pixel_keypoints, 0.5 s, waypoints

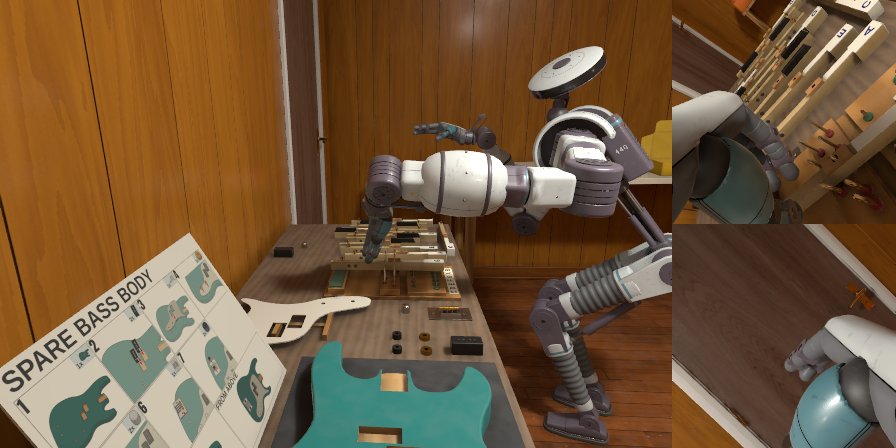R 386 -380 1988, -87 24 -44, -50 -41 76, 119, tips 21 -14 152, 30 130 154, 6 130 155. L 90 76 1226, -24 92 32, -13 29 -95, 20, tips 21 -38 153, 34 -77 154, 9 -78 155. Base. Camera 490, -4 -96 -28

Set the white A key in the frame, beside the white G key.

R611358500t500500500 L546477499533546496534536502t500500500i500500500m500500500 B500500500
